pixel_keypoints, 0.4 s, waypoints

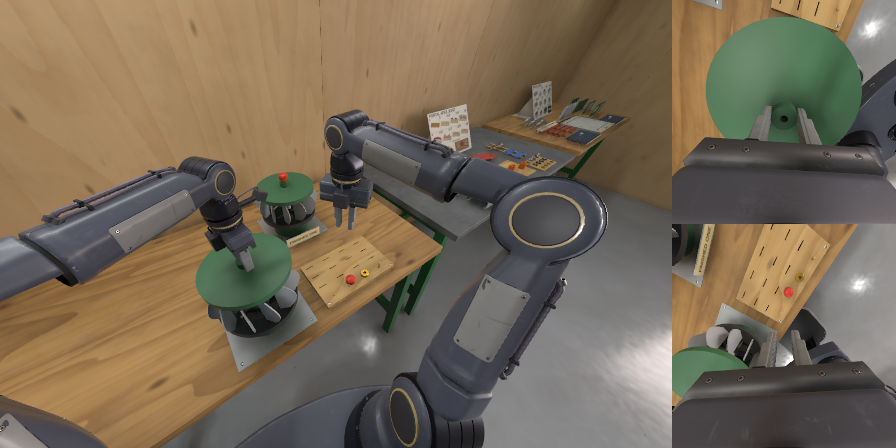R 23 -3 564, 0 75 66, 95 21 -25, 20. L -222 88 538, 1 75 66, 71 47 -53, 35. Base. Camera 672, 0 -75 -66

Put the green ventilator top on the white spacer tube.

R509434499500494499516499499 L394508529412564542408558507 B500500500
